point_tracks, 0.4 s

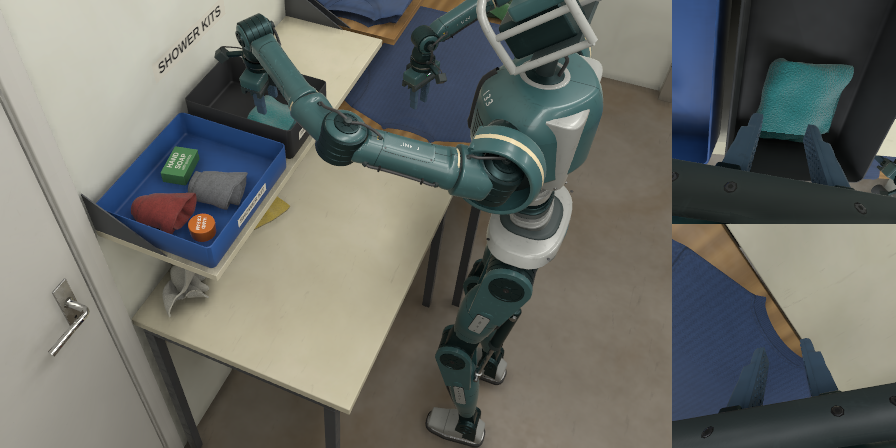R 242 -360 2050, 1 66 75, -70 54 -47, 34. L -157 -282 1596, 4 51 86, 41 -79 45, 44. Base. Camera 2255, -1 -65 -76
0: (421.1, 65.9, 1.960)
1: (423.7, 95.7, 2.063)
2: (411.8, 104.2, 2.037)
10: (259.3, 62.2, 1.493)
11: (272.6, 89.4, 1.610)
12: (259.8, 109.5, 1.581)
base: (0.000, 0.000, 0.000)

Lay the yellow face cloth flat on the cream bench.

0: (421.1, 65.9, 1.960)
1: (423.7, 95.8, 2.063)
2: (411.7, 104.3, 2.037)
10: (263.5, 60.1, 1.490)
11: (276.1, 88.3, 1.607)
12: (263.3, 108.1, 1.578)
